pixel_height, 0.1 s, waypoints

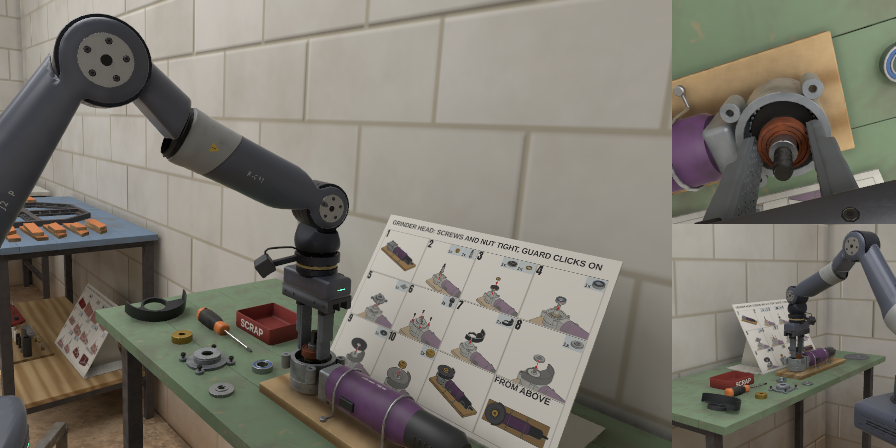R -16 327 751, 1 100 0, -67 1 74, 36. Camera 411, 1 17 98, 100 -6 0

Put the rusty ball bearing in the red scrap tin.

R313338097500501500491
